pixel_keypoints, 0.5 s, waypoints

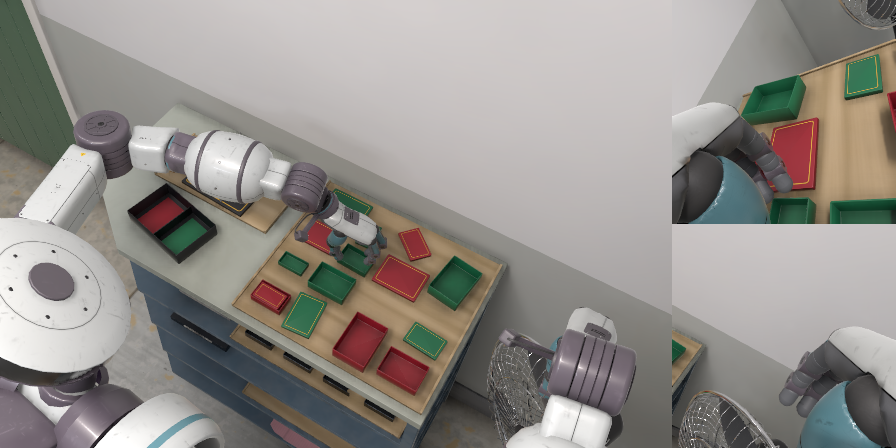R 344 215 1025, -3 58 81, 61 -64 47, 76, tips 22 10 153, 30 107 155, 6 106 155. L 41 74 1578, -3 56 83, -100 -7 1, 48, tips 21 -24 153, 30 -92 154, 6 -93 154. Base. Camera 2267, 3 -58 -81

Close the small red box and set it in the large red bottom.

R749656500708746499738674501t500500500i500500500m500500500 L589469533567517527596506536t500502500i500499500m500500500 B500500500
